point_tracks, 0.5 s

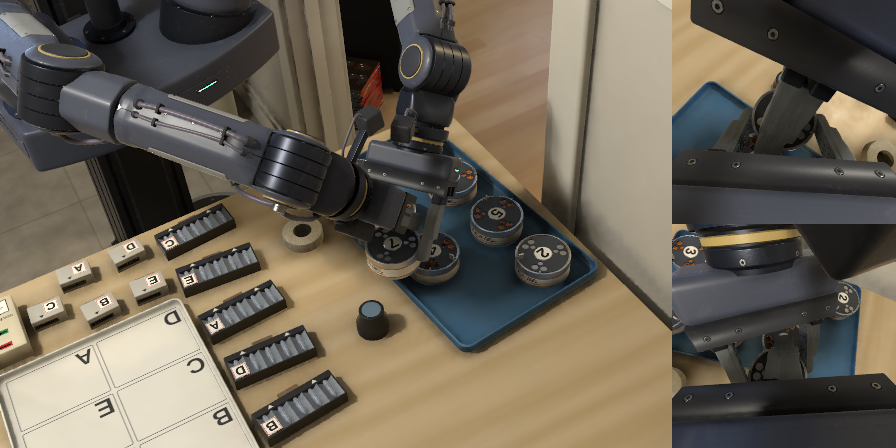R 92 -5 1186, 62 24 75, 71 24 -66, 0. L 74 24 1195, -21 97 13, -89 -25 38, 69. Camera 1749, -11 -70 -71
0: (350.7, 193.9, 1.096)
1: (403.0, 217.0, 1.193)
2: (415.3, 220.8, 1.180)
10: (415.2, 148.8, 1.180)
11: (362.1, 233.6, 1.212)
12: (426.8, 251.5, 1.178)

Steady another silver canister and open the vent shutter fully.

0: (333.3, 198.1, 1.094)
1: (380.1, 216.8, 1.197)
2: (394.0, 219.2, 1.185)
10: (415.0, 148.6, 1.180)
11: (364.8, 234.2, 1.211)
12: (423.6, 250.5, 1.180)
